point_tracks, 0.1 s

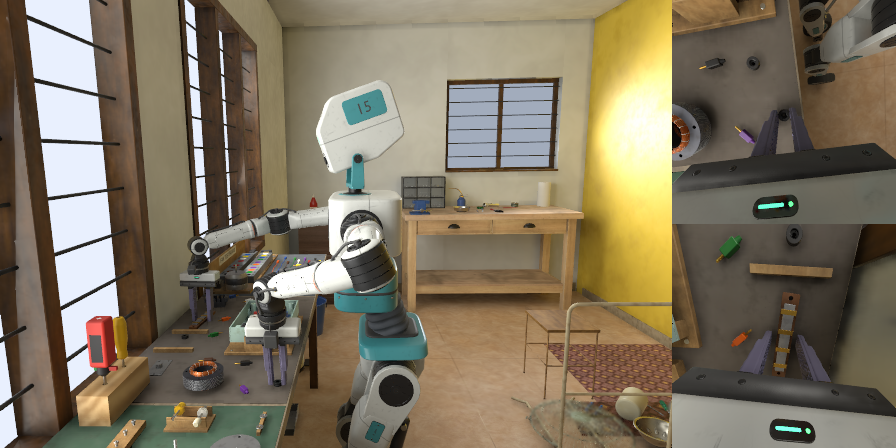R -474 331 1577, 2 99 15, -99 0 13, 45. L -147 390 1123, 2 94 35, 100 -1 -4, 21. Base. Camera 576, -2 -99 -15
0: (199.4, 283.4, 1.559)
1: (210.4, 316.4, 1.573)
2: (192.9, 315.9, 1.582)
10: (273.2, 337.3, 1.080)
11: (284.8, 377.4, 1.122)
12: (268.6, 377.3, 1.123)
base: (0.000, 0.000, 0.000)

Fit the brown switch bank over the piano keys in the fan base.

0: (199.4, 283.4, 1.559)
1: (205.0, 316.2, 1.576)
2: (198.2, 315.9, 1.579)
10: (273.3, 337.4, 1.080)
11: (280.9, 377.4, 1.122)
12: (272.7, 377.4, 1.123)
